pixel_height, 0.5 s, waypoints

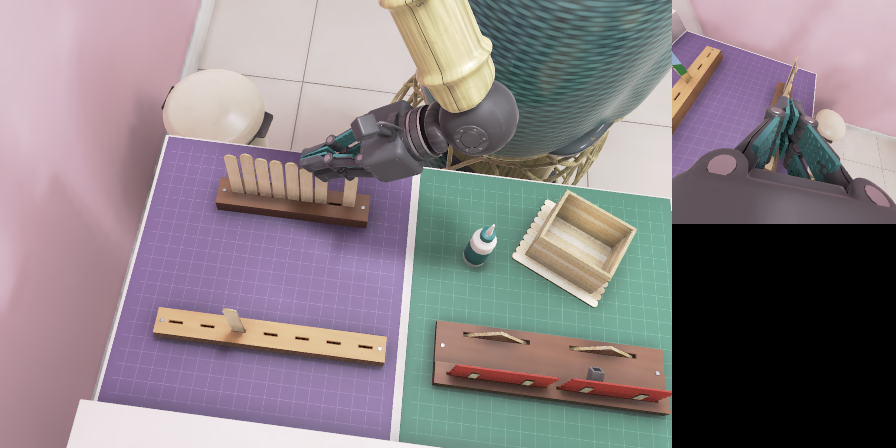R 4 754 422, -76 65 9, 12 0 99, 1. Camera 899, 3 91 41, 100 -3 0

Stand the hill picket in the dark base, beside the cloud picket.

R320163145500500500515
